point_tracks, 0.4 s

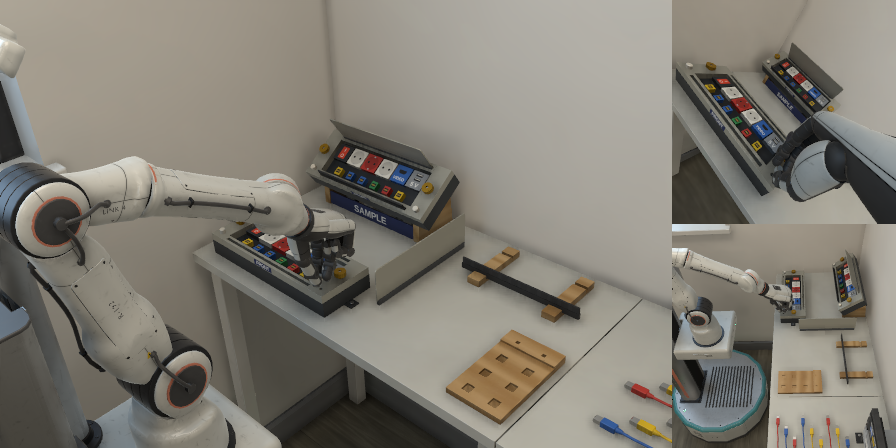R -34 99 1456, 11 82 57, 43 -55 71, 3, tips 21 53 176, 34 79 178, 9 74 178, -14 60 82, -31 58 74. Base. Camera 929, -8 -85 -52
0: (310.6, 223.7, 1.388)
1: (315.6, 275.9, 1.448)
2: (320.7, 269.0, 1.464)
3: (0.021, 0.053, 0.176)
4: (0.034, 0.079, 0.178)
5: (0.009, 0.074, 0.178)
6: (-0.014, 0.060, 0.082)
7: (-0.031, 0.058, 0.074)
base: (0.000, 0.000, 0.000)

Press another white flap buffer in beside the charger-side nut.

0: (311.5, 230.2, 1.396)
1: (316.8, 281.5, 1.457)
2: (321.2, 275.4, 1.471)
3: (0.022, 0.057, 0.175)
4: (0.033, 0.075, 0.177)
7: (-0.030, 0.058, 0.075)
